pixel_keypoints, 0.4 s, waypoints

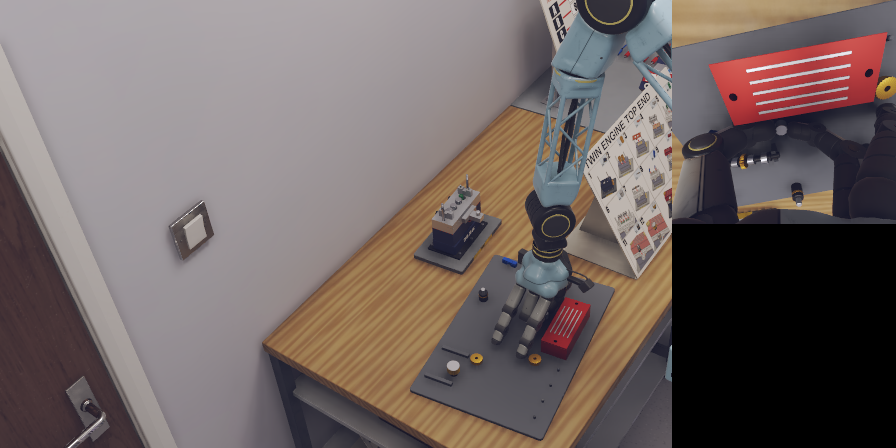R 438 196 1860, 10 78 61, -70 49 -51, 11, tips 0 -22 157, 30 119 161, 0 13 160, -30 120 161. Camera 1424, -14 -75 -65

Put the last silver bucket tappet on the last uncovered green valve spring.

R706547490707608489701616492t500504499i500488509m500495499r500490508
